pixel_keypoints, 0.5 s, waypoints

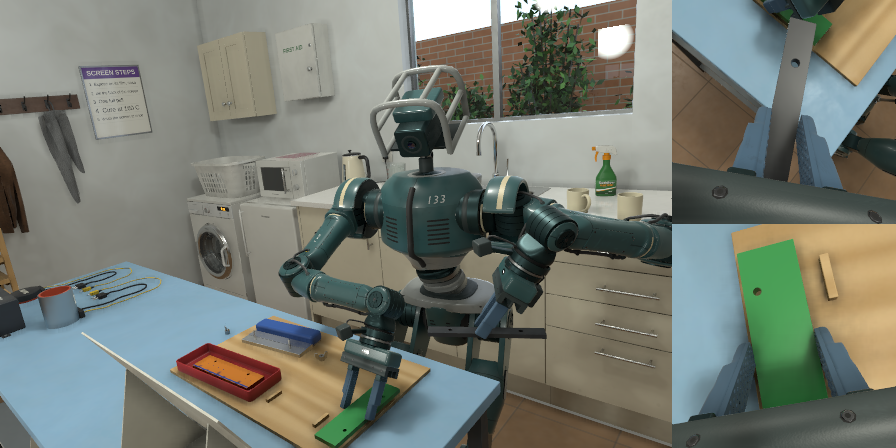R 43 356 910, -27 94 -19, -74 -8 67, 52. L 262 181 835, -42 84 35, 25 -27 93, 23. Base. Camera 599, -11 -96 -25

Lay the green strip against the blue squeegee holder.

R531647493529746496505734484 L683570500644644493646656508 B500500500
